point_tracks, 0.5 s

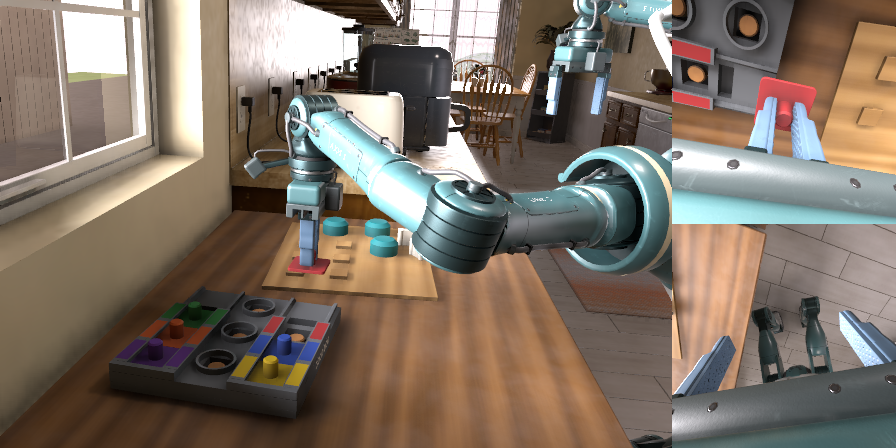R 493 -238 1226, -4 95 30, 92 -8 39, 110. L -41 47 904, -5 95 30, 18 -29 94, 17. Base. Camera 416, 4 -95 -30
0: (583.5, 46.8, 1.190)
1: (549.4, 107.6, 1.201)
2: (597.4, 107.3, 1.251)
10: (311.0, 176.8, 0.868)
11: (310.6, 249.8, 0.921)
12: (305.3, 257.9, 0.887)
base: (0.000, 0.000, 0.000)

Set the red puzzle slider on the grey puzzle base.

0: (583.6, 46.9, 1.190)
1: (549.3, 107.6, 1.201)
2: (597.4, 107.3, 1.251)
10: (311.0, 212.0, 0.828)
11: (310.5, 286.8, 0.879)
12: (305.1, 295.6, 0.848)
